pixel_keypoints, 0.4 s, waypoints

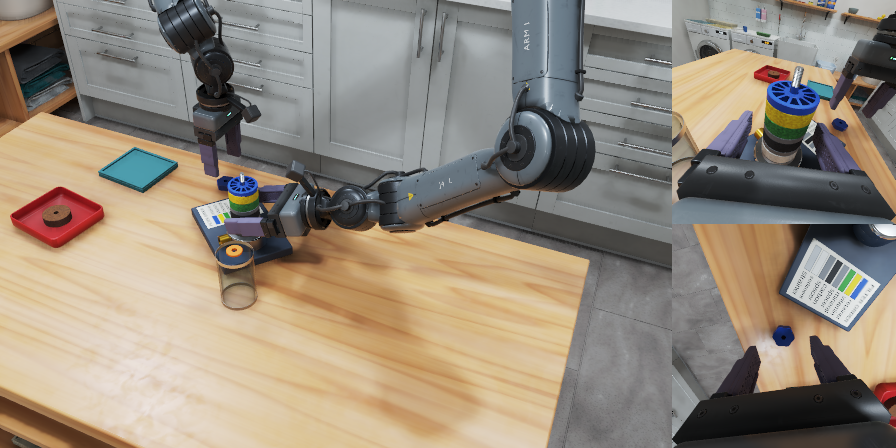R -223 -127 1336, -1 78 62, -43 56 -71, 70. L -159 -24 1183, -92 0 40, 32 -59 74, 85. Base. Camera 809, 1 -78 -63

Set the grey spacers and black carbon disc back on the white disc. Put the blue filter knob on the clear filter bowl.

L508491481453467479432522477 B500500500
